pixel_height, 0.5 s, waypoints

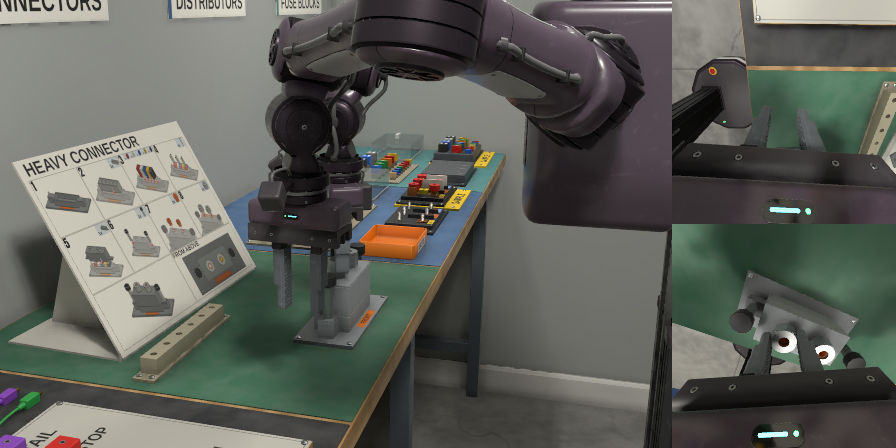R 4 360 1126, 0 100 0, -19 0 98, 29. L -42 332 889, 0 100 0, -93 0 37, 31. Base. Camera 464, 0 26 97, 100 0 0

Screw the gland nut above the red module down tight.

R338260102500512500515 L300298132501500499500 B500500500
